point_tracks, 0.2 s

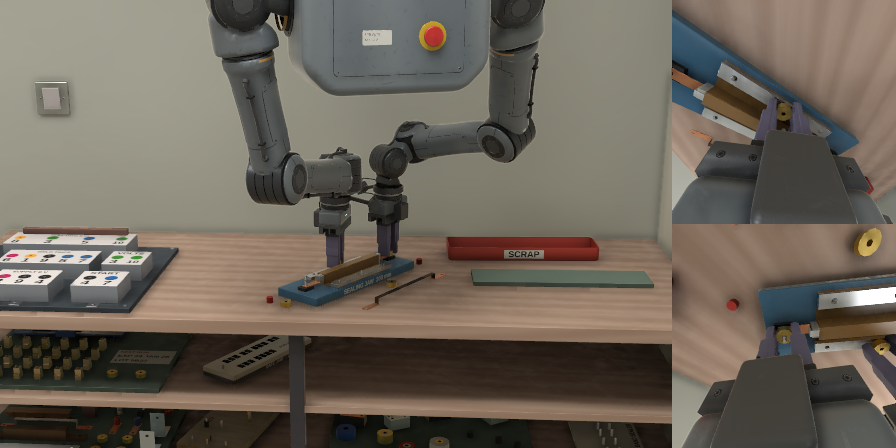R 120 58 2288, 1 96 27, -59 22 -78, 21. L -1 81 2211, 0 96 27, 27 -26 93, 22. Base. Camera 713, -1 -96 -27
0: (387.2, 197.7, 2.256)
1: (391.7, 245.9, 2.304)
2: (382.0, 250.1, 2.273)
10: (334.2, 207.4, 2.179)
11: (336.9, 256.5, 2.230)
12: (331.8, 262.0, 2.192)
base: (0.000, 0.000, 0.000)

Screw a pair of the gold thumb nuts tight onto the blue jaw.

0: (387.1, 197.8, 2.256)
1: (390.1, 247.3, 2.294)
2: (383.4, 248.8, 2.282)
10: (334.2, 207.4, 2.178)
11: (336.9, 258.1, 2.219)
12: (332.0, 260.4, 2.203)
